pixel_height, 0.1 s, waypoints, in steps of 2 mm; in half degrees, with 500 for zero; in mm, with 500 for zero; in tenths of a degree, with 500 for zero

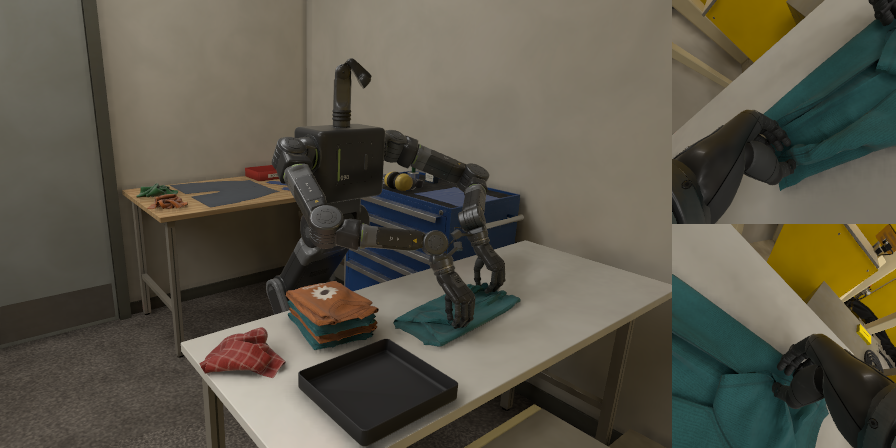R 345 653 1265, -8 99 8, 69 12 -71, 19, tips 15 30 124, 21 64 125, 4 64 125, -13 65 122, -28 67 109. L 488 654 1495, -9 99 10, -66 -13 74, 21, tips 15 -29 124, 21 -64 125, 4 -65 125, -13 -65 122, -27 -67 109. Base. Camera 1482, 0 29 96, 100 -2 0

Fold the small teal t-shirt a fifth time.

R456318415497500497507t500496500i500503500m500503500r500503500l500503500 L484286414495500496505t500503500i500498500m500498500r500497500l500497500 B501500500
